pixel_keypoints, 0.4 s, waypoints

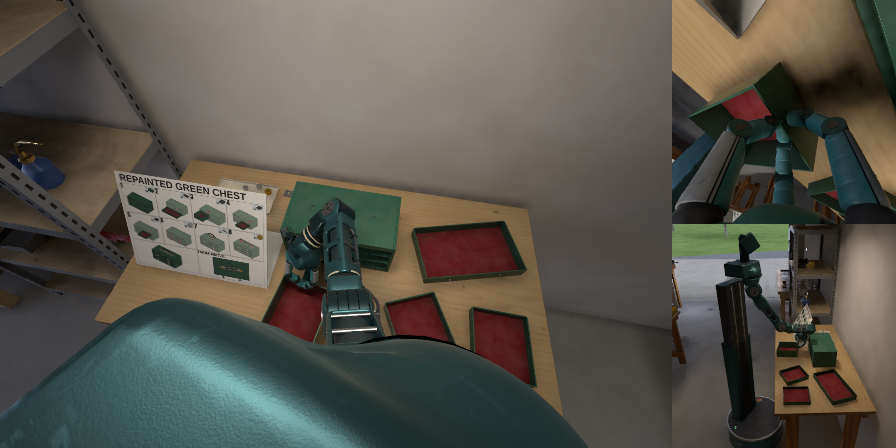R -89 161 855, -11 77 63, 97 -4 22, 0, tips 0 -6 152, 11 6 151, -6 3 152. Base. Head 40 57. Camera 876, 0 -54 -84

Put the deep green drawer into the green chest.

R469538496457586491476584500t500527481i468482473m530483471 B500500500
